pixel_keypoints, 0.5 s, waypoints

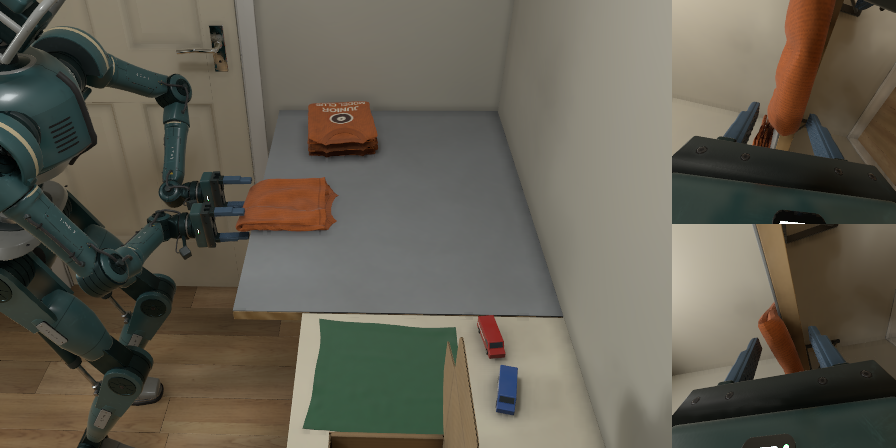R -235 0 1647, 100 -4 -6, 7 78 62, 66. L -232 -84 1752, 100 -2 -7, 5 80 60, 66. Base. Camera 1799, -2 -79 -61

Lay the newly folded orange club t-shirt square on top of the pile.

R360500499405477499410517499 L371453499417472499413432499 B500500500
